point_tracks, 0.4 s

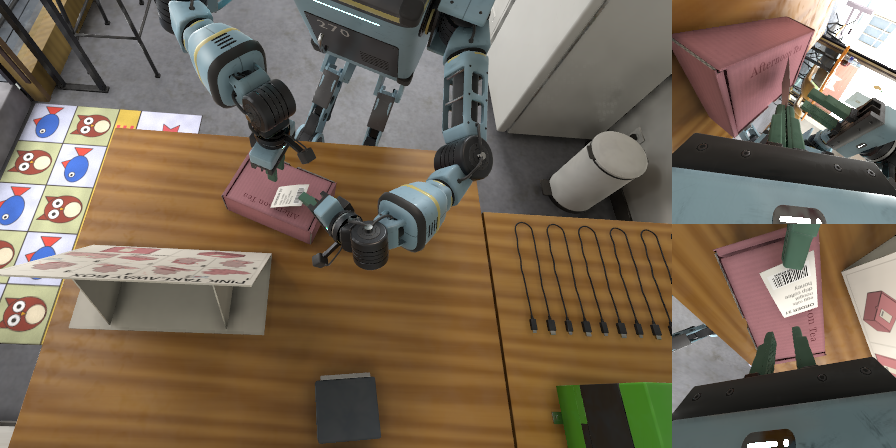R -134 -120 851, -9 41 91, -38 83 -41, 24. L -67 -55 844, -63 -45 63, -38 -53 -76, 0. Base. Camera 889, 8 -41 -91
0: (271.7, 136.1, 0.742)
1: (279.3, 161.9, 0.860)
2: (270.6, 177.1, 0.842)
10: (339.2, 222.9, 0.767)
11: (302.9, 195.7, 0.836)
12: (306.9, 201.0, 0.851)
base: (0.000, 0.000, 0.000)

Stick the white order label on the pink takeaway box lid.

10: (330.1, 220.3, 0.783)
11: (300.2, 190.1, 0.855)
12: (303.9, 195.6, 0.870)
